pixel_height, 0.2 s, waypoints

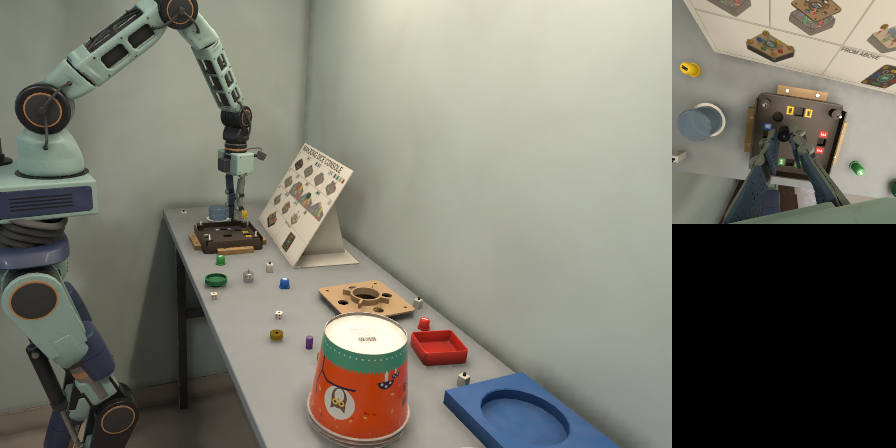R -269 459 1472, -1 100 0, 75 1 -67, 19. Base. Camera 543, 2 31 95, 100 -7 0

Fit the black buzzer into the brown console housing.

R232216064501500500495
